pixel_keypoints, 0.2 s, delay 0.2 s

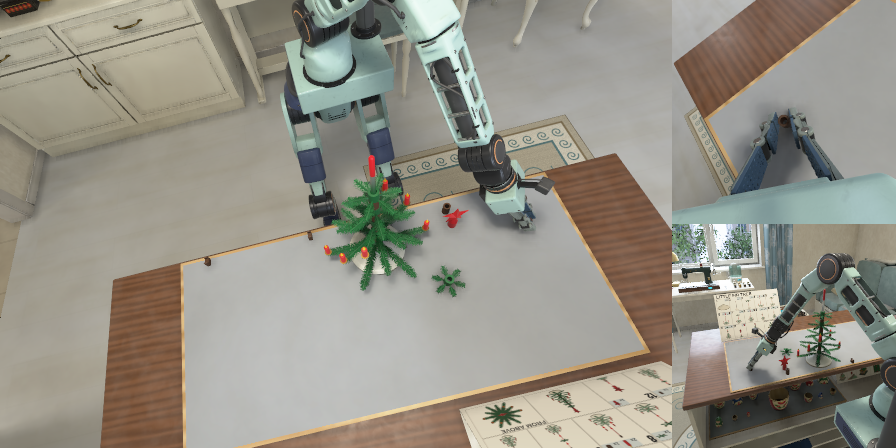R 457 -11 838, 65 43 62, -22 89 -39, 20. Camera 849, -13 -43 -90

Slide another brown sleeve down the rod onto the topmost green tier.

R672455500689487495689497504
